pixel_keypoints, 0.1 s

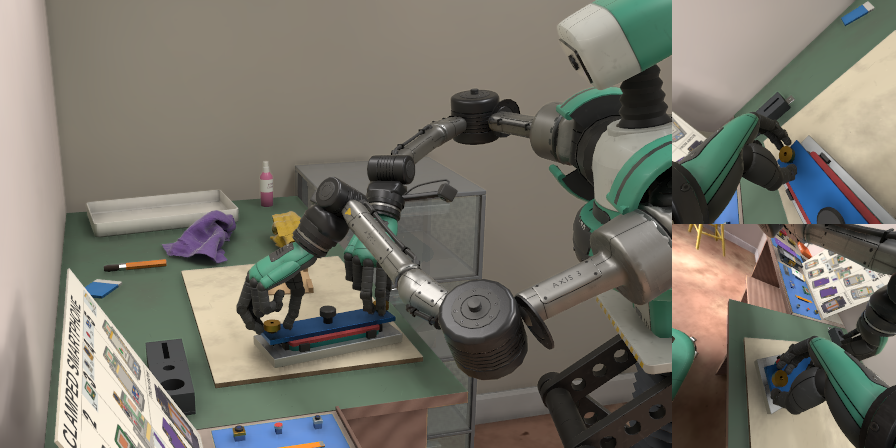R 72 127 1406, 1 95 31, -34 29 -89, 30, tips 15 24 124, 24 69 125, 6 69 125, -10 40 63, -22 40 57. L -97 151 1331, 0 95 30, 99 -5 16, 29, tips 15 -25 124, 24 -68 125, 6 -69 125, -10 -40 65, -21 -40 57. Base. Camera 599, 0 -96 -29

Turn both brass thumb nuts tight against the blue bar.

R544510501542607499545623501t500504500i500496500m500497500r500500503l500499502 L434535500448641505424649494t500497500i500503500m500505500r500500502l500501502 B500500500
